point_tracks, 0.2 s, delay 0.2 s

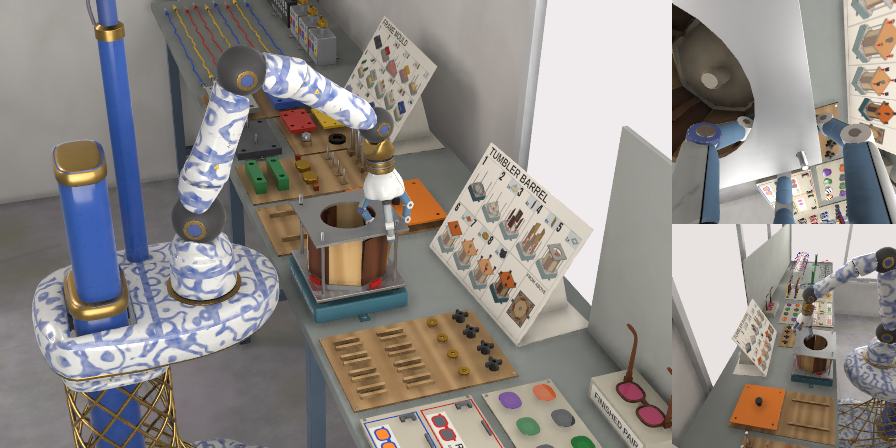R 116 13 2177, 13 87 47, 88 11 -46, 47, tips 0 -34 145, 26 15 145, -26 15 145. Base. Camera 1349, 0 -85 -53
0: (382.1, 180.2, 2.121)
1: (374.2, 227.4, 2.192)
2: (401.9, 230.9, 2.162)
3: (0.000, -0.034, 0.145)
4: (0.026, 0.015, 0.145)
5: (-0.026, 0.015, 0.145)
base: (0.000, 0.000, 0.000)

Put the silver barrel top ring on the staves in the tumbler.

0: (382.3, 179.8, 2.120)
1: (373.3, 226.8, 2.193)
2: (402.9, 230.7, 2.160)
3: (0.000, -0.036, 0.146)
4: (0.030, 0.016, 0.146)
5: (-0.029, 0.017, 0.146)
